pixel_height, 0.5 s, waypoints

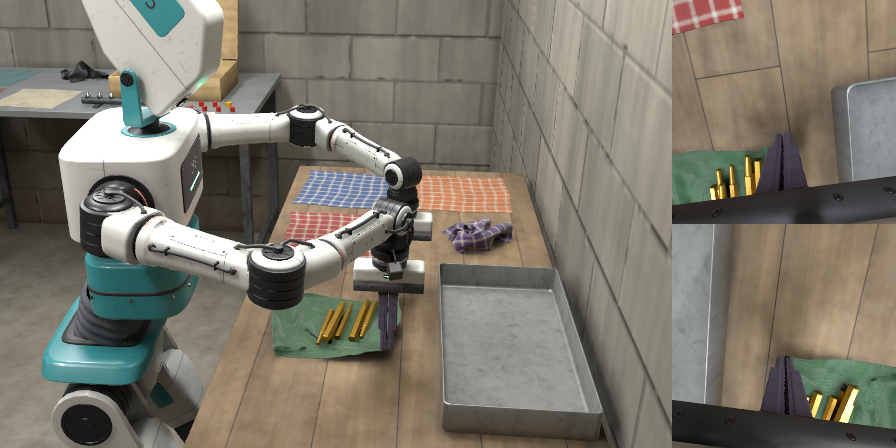R 98 833 1311, 0 100 0, -99 0 10, 2. L 138 838 1545, 0 100 0, 99 0 -10, 2. Base. Camera 876, 0 41 91, 100 0 0

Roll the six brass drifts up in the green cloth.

R396345032500500500498 L405286030500500500498 B500500500
